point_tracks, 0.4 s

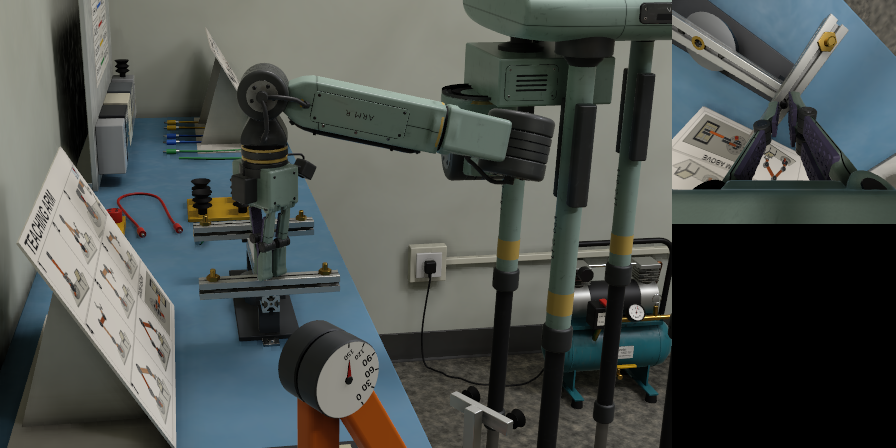R -98 56 1369, -1 95 32, 67 24 -70, 12. Base. Camera 1452, 1 -95 -32
0: (264.1, 180.9, 1.331)
1: (258.6, 259.5, 1.380)
2: (272.5, 265.5, 1.358)
base: (0.000, 0.000, 0.000)

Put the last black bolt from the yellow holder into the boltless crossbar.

0: (263.8, 184.1, 1.332)
1: (255.8, 261.5, 1.385)
2: (274.7, 269.7, 1.355)
